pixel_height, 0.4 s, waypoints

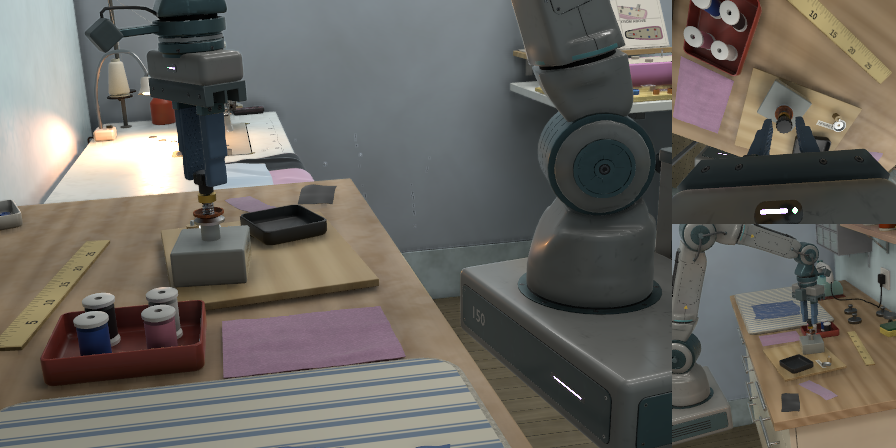R -144 188 816, 0 100 1, -64 0 77, 32. Camera 310, -1 30 96, 100 5 0

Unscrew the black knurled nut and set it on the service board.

R204169122499455499479
